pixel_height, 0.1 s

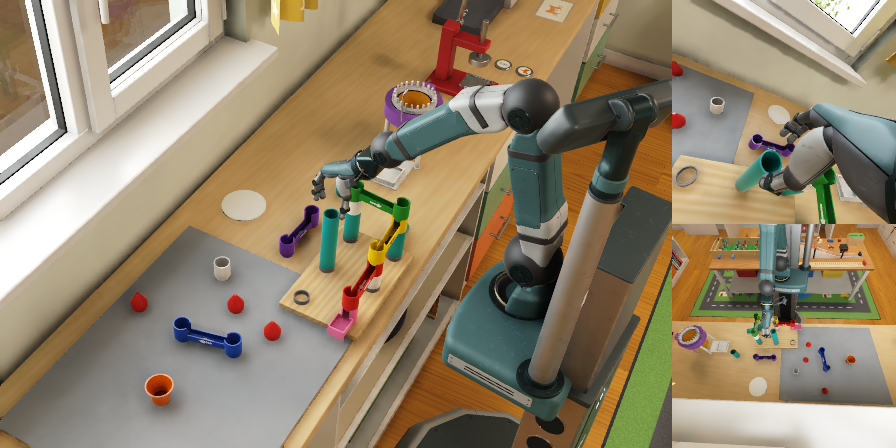R 53 1354 1454, -13 98 -14, -64 2 77, 64, tips 15 6 124, 22 86 125, 3 85 125. Base. Camera 1573, 3 70 72, 100 -5 0

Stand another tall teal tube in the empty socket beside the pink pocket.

R326186234502502498503t500499501i500501500m501502501 B500500500
